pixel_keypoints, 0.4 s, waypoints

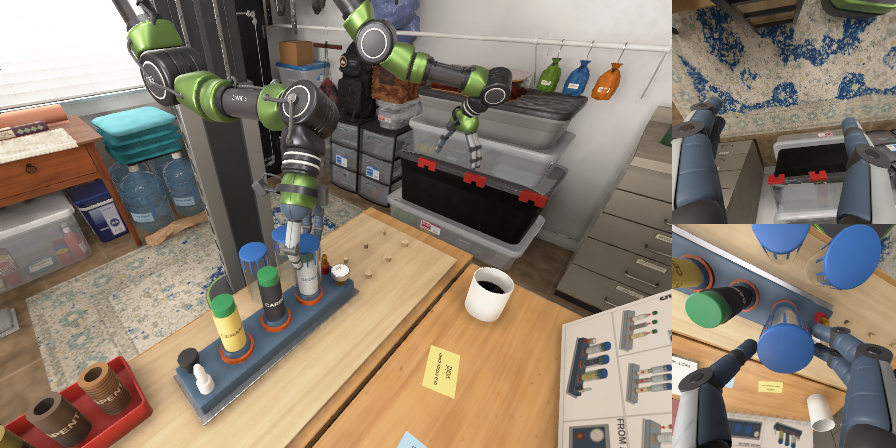R -57 44 564, 1 81 59, 24 -58 78, 59, tips 0 -38 145, 12 38 146, -12 38 146. L 392 -221 1002, 0 81 59, -55 -49 68, 126, tips 0 75 145, 12 -74 147, -12 -74 147. Base. Camera 1383, -1 -81 -59

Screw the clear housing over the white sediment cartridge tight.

R463448501479550512459519489t500503501i500496501m500496501 L627342500 B500500500
